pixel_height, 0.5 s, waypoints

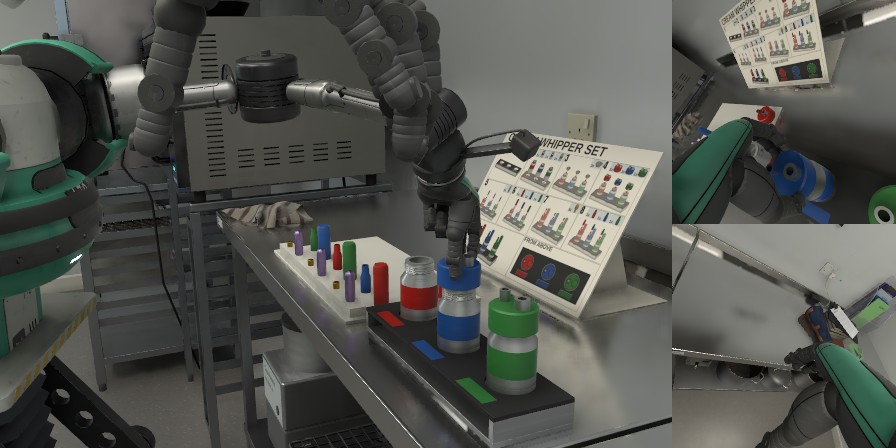R -28 28 287, -1 100 0, 99 1 -13, 96, tips 15 -12 123, 21 106 124, 4 106 125, -13 107 122, -28 104 102. L 156 265 817, -1 100 0, -37 0 -93, 50, tips 16 -14 124, 25 -78 125, 6 -80 125, -10 -43 56, -22 -41 51. Base. Camera 426, -1 25 97, 100 3 0

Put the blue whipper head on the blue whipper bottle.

R275127398 L459266152500499499485t502471493i498516497m500515496r500500500l501501501
